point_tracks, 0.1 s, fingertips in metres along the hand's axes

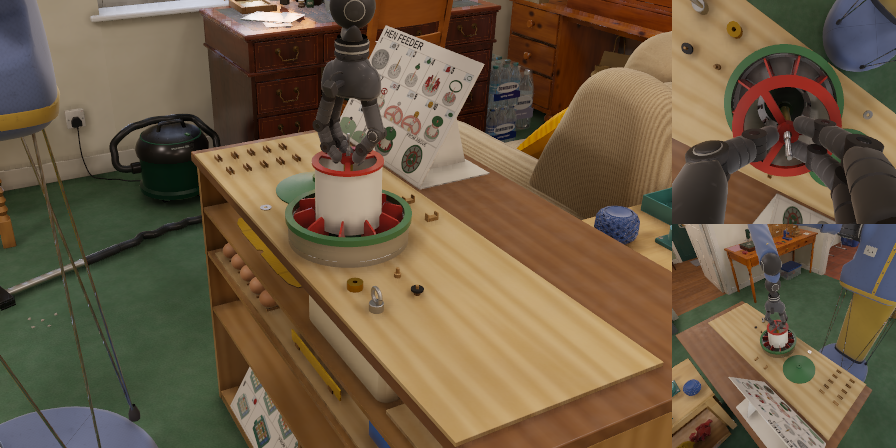R 27 -133 1398, 0 88 48, -83 -27 48, 12, tips 0 -17 176, 15 20 178, -15 15 178. Base. Camera 706, -1 -89 -46
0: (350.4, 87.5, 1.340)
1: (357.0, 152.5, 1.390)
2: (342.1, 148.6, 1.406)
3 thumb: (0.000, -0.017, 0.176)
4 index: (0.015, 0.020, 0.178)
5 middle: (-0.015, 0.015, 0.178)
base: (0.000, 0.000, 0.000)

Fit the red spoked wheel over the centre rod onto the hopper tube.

0: (350.4, 87.4, 1.340)
1: (354.2, 151.6, 1.393)
2: (344.9, 149.2, 1.403)
3 thumb: (0.000, -0.012, 0.175)
4 index: (0.015, 0.015, 0.177)
5 middle: (-0.015, 0.011, 0.177)
